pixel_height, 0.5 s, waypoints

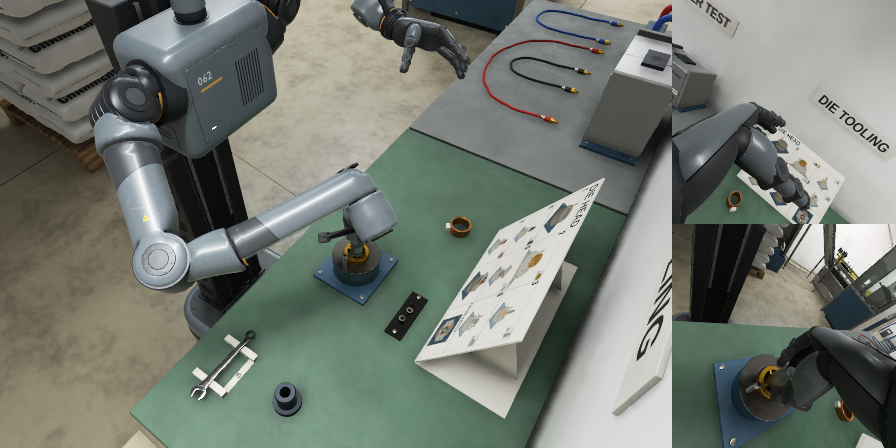R 21 814 649, 2 100 0, -13 1 99, 32, tips 17 23 123, 26 71 125, 6 71 124, -13 40 66. L 181 514 858, 7 27 -96, -100 3 -6, 96, tips 17 13 122, 29 -106 123, 6 -107 125, -18 -107 121. Base. Camera 918, -2 76 65, 100 3 0

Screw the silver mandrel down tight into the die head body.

R354242104500500501480t500511500i499488500m500489500r500501499 L433064404
